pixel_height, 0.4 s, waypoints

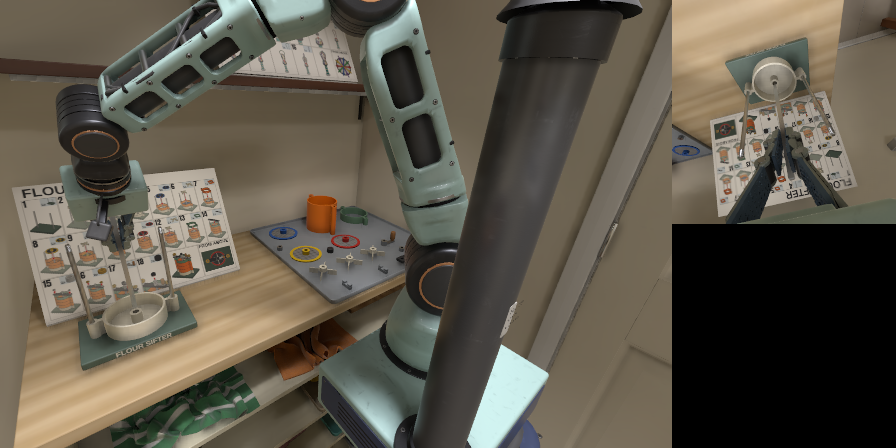R -388 283 518, -37 81 46, -79 0 -62, 7. Base. Camera 499, 2 40 92, 100 -6 0

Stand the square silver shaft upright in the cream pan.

R119244206500500500493 B500500500
